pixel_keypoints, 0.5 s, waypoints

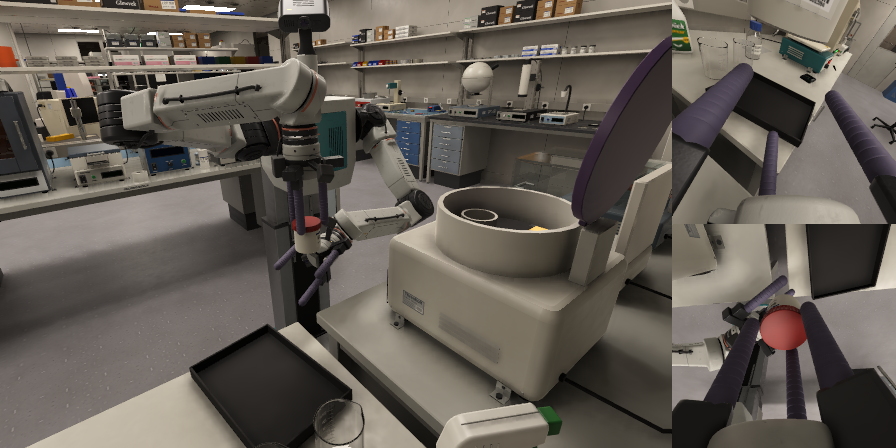R -58 -4 706, 3 92 39, -20 39 -90, 57. L -76 120 754, -40 45 -80, -83 -55 10, 95. Camera 531, -3 -92 -39

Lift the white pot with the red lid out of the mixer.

R458467541466543513458556566 L487541500442561499486607500
